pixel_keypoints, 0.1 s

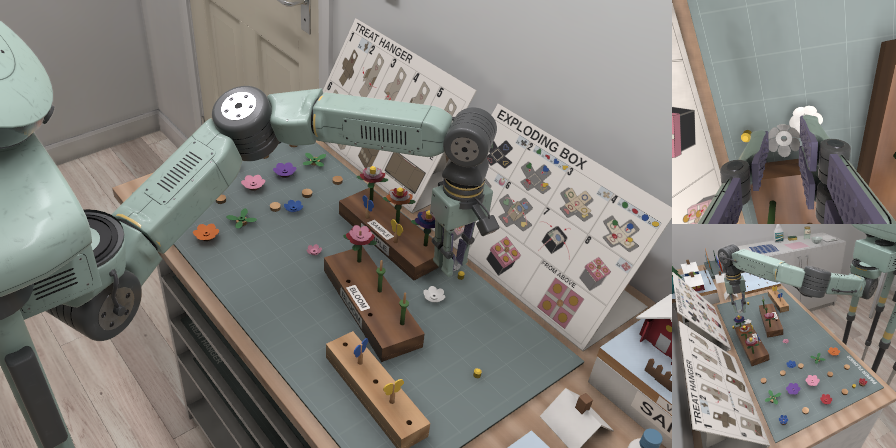R 200 57 1259, 0 76 65, -89 30 -35, 25. Base. Camera 955, 1 -76 -65

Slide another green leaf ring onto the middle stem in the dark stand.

R595441497600519497577530497 B500500500
